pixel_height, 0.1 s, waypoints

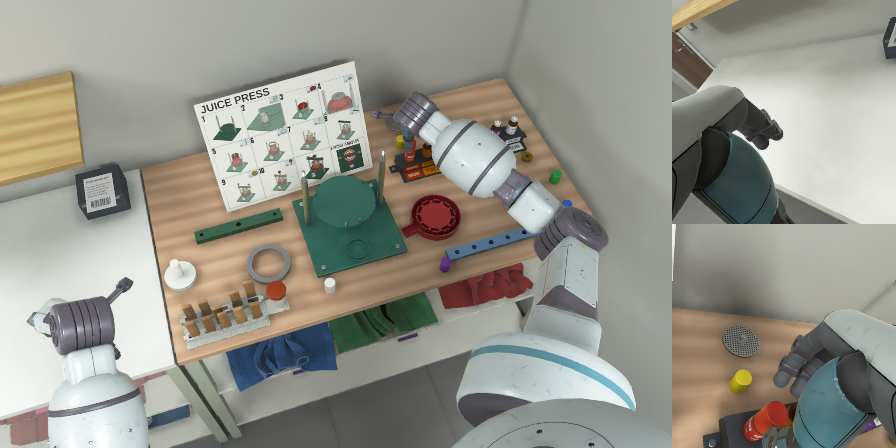R 190 1282 1090, 0 100 1, 34 0 94, 45, tips 21 26 153, 33 90 154, 9 91 154. L -511 1115 448, 0 100 0, 91 0 -41, 119, tips 21 14 152, 30 -130 154, 6 -130 154. Base. Camera 1406, -1 84 54, 100 1 0

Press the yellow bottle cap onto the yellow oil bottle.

R412130137500500500501t500500500i500500500m500500500 L081337291t500500500i500500500m500500500 B500501500
